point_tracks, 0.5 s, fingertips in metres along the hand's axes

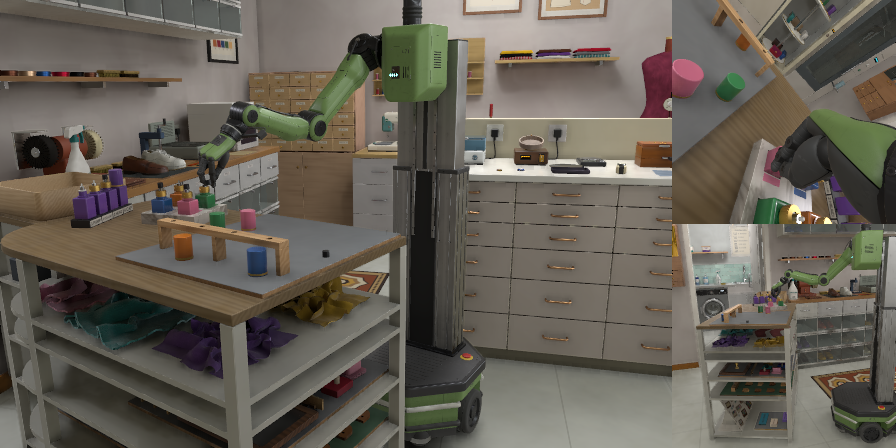R -358 -121 1646, -23 91 35, -55 18 -82, 0, tips 13 50 120, 24 47 125, 6 59 125, -10 44 54. Base. Camera 1260, -2 -97 -24
0: (217.5, 141.2, 1.605)
1: (213.4, 180.8, 1.655)
2: (208.3, 181.6, 1.638)
3 thumb: (0.013, 0.050, 0.120)
4 index: (0.024, 0.047, 0.125)
5 middle: (0.006, 0.059, 0.125)
6 ring: (-0.010, 0.044, 0.054)
base: (0.000, 0.000, 0.000)

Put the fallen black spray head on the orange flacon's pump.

0: (244.6, 159.2, 1.575)
1: (238.4, 196.8, 1.635)
2: (235.5, 199.1, 1.617)
3 thumb: (0.014, 0.044, 0.122)
4 index: (0.025, 0.050, 0.126)
5 middle: (0.006, 0.057, 0.125)
6 ring: (-0.010, 0.042, 0.060)
